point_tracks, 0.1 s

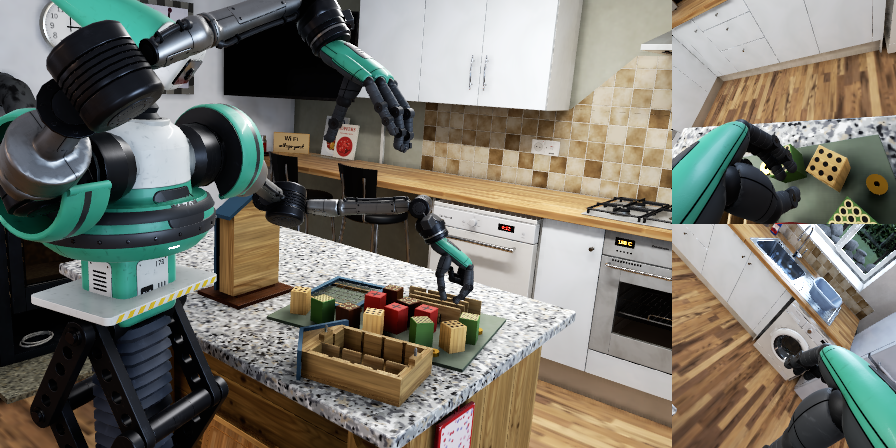R 44 -123 894, -5 97 23, 89 15 -43, 96, tips 15 -12 123, 21 106 124, 4 106 125, -13 107 122, -28 104 102. L 268 170 1460, -17 98 11, -98 -18 11, 13, tips 15 -33 124, 24 -61 126, 6 -60 126, -10 -40 66, -21 -39 59. Base. Camera 608, 5 -97 -23
0: (370.9, 50.5, 0.867)
1: (330.0, 133.6, 0.920)
2: (403.7, 140.6, 0.869)
3: (0.015, -0.012, 0.123)
4: (0.021, 0.106, 0.124)
5: (0.004, 0.106, 0.125)
6: (-0.013, 0.107, 0.122)
7: (-0.028, 0.104, 0.102)
10: (459.0, 245.3, 1.448)
11: (442.4, 294.0, 1.462)
12: (456.5, 296.7, 1.459)
13: (0.015, -0.033, 0.124)
14: (0.024, -0.061, 0.126)
15: (0.006, -0.060, 0.126)
16: (-0.010, -0.040, 0.066)
17: (-0.021, -0.039, 0.059)
base: (0.000, 0.000, 0.000)

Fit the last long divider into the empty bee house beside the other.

0: (370.9, 50.5, 0.867)
1: (330.0, 133.7, 0.919)
2: (403.7, 140.6, 0.869)
10: (461.0, 242.5, 1.473)
11: (446.0, 290.9, 1.485)
12: (459.6, 292.7, 1.487)
14: (0.024, -0.060, 0.126)
15: (0.006, -0.061, 0.125)
